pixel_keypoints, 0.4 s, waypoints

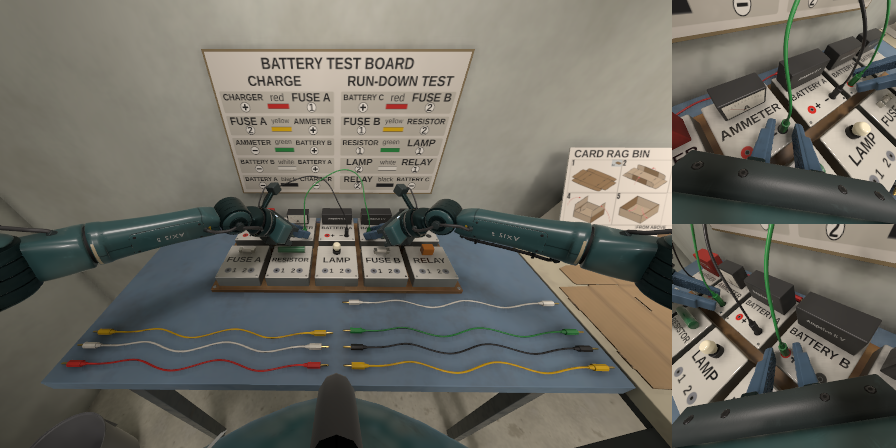R 100 24 628, -59 19 78, 65 -46 60, 25. L -96 22 628, 55 19 81, 70 43 -57, 24. Base. Head 0 38. Camera 471, 0 -79 -62

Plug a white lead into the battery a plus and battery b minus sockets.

R617459345572502370579488376 L424459349462502373454486378 B500500500 E500499
